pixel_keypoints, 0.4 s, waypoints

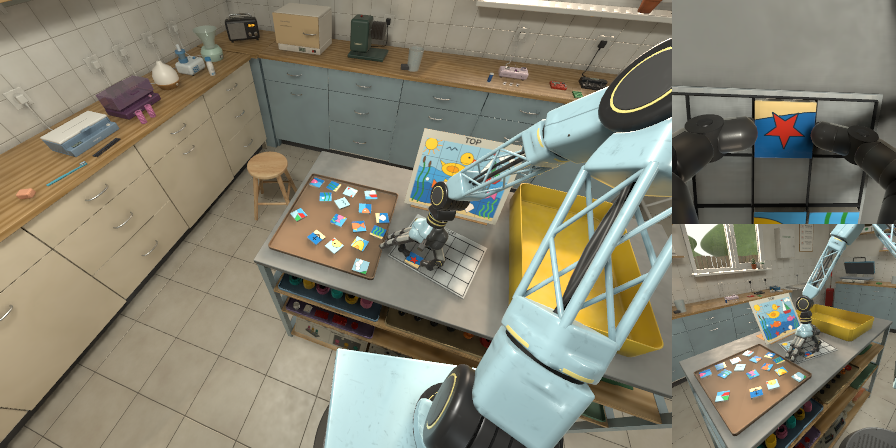R 274 125 959, -18 73 65, -80 -49 33, 41, tips 0 -33 158, 30 116 164, 0 32 161, -30 115 164. Base. Camera 844, 0 -63 -78

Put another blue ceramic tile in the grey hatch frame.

R590517501586561499568544503t500497500i500501499m500504501r500501499 B500500500
